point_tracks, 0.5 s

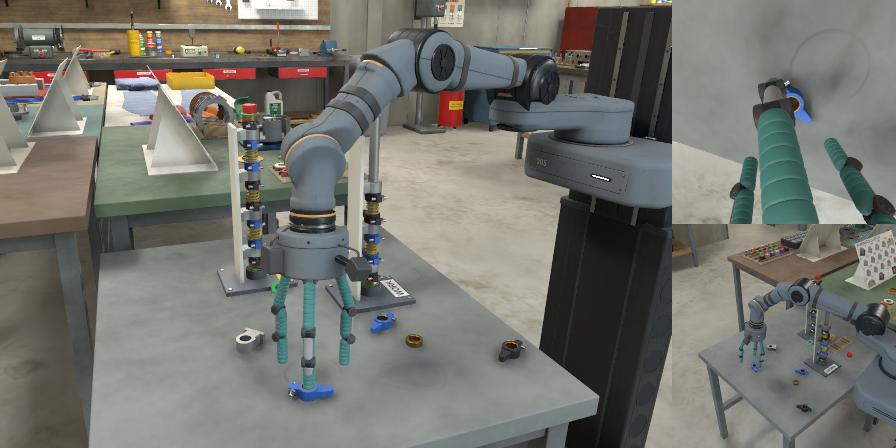R -35 202 816, -1 98 18, 4 -18 98, 90. Base. Camera 529, 1 -94 -34
0: (311.4, 282.8, 0.794)
1: (307.6, 380.4, 0.762)
2: (313.9, 348.1, 0.870)
base: (0.000, 0.000, 0.000)

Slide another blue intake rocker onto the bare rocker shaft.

0: (309.1, 310.7, 0.802)
1: (305.2, 408.5, 0.770)
2: (311.7, 373.1, 0.878)
